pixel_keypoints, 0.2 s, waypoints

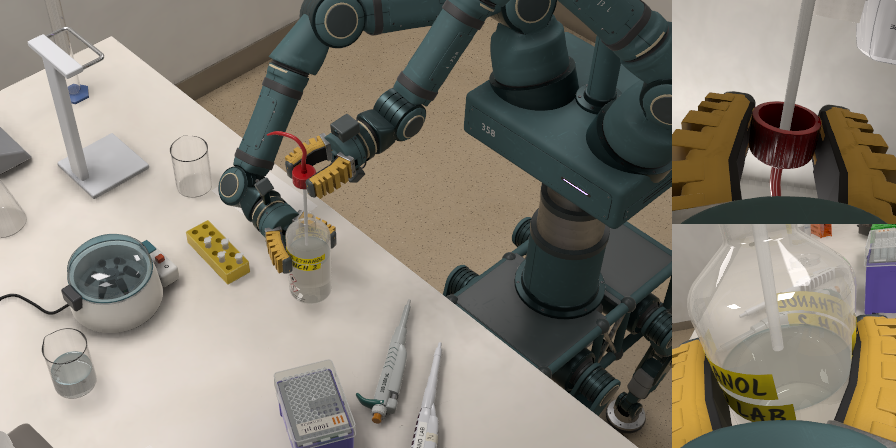R -46 46 1879, 61 56 -56, -79 45 -41, 67. L -49 -75 1755, -78 53 -34, 62 56 -55, 34. Camera 2375, -2 -70 -72

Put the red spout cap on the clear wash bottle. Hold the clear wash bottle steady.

R431480500491523499452556500 L513379521473452519463444507
